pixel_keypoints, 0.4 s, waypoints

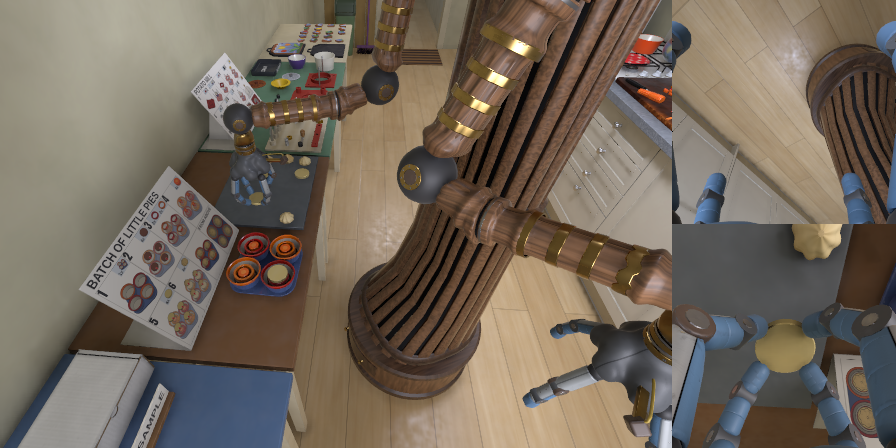R -266 -96 1137, 1 69 72, -71 51 -48, 50, tips 0 -34 179, 36 0 179, 0 36 178, -35 0 178. L 440 287 573, 1 70 72, -100 8 -6, 195, tips 0 110 179, 110 0 179, 0 -110 179, -110 0 179. Base. Camera 841, -1 -70 -72

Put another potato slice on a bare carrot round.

R403465390419502397404516400t500505497i493500498m500494498r506500498 L800708500 B500500500
